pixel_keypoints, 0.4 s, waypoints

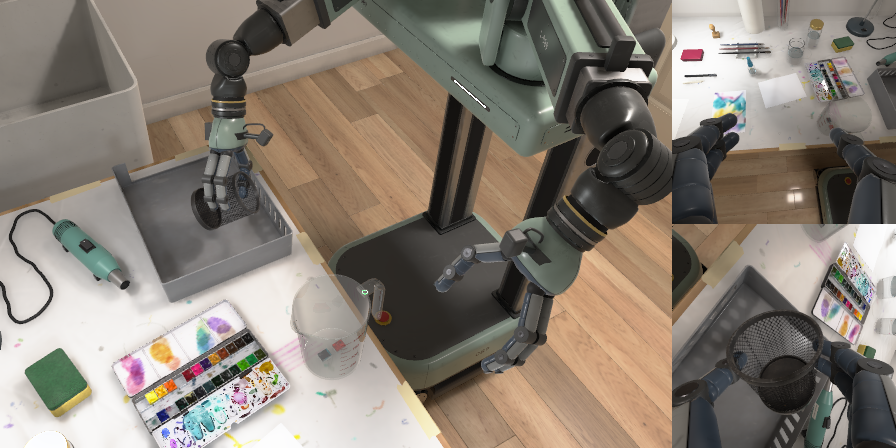R -192 -49 1088, -3 95 31, -32 29 -90, 73, tips 0 -49 146, 12 39 147, -12 41 147. L 159 112 698, -59 69 41, -38 -69 62, 101, tips 0 60 146, 12 -59 147, -12 -58 147. Camera 902, 0 -67 -74

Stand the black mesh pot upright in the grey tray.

R384362513404457486372465507t500515499i500488499m500488499 L708538500607581502663707498t500500500i500500500m500500500
